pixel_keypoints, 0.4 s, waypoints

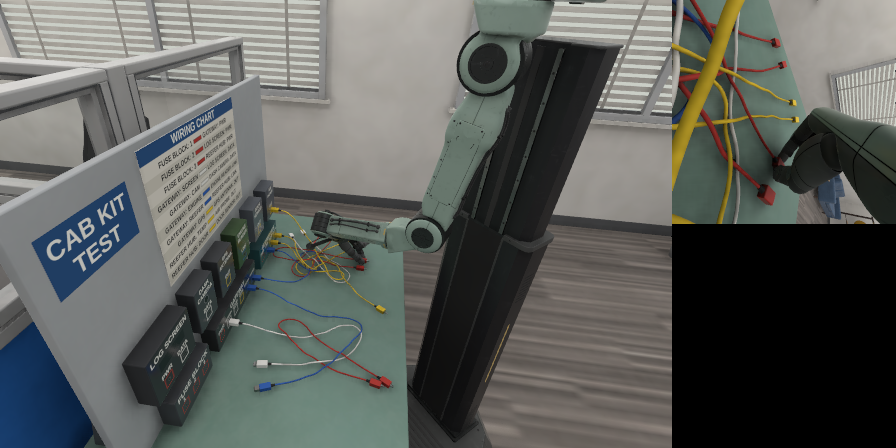R 93 123 1316, 53 77 35, 21 -52 83, 0, tips 19 43 148, 21 71 151, 8 53 83, -13 48 74. Base. Camera 816, 4 -85 -53

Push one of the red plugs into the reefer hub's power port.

R507510497524552494525544501t505537483i508460480m500500495r500501497
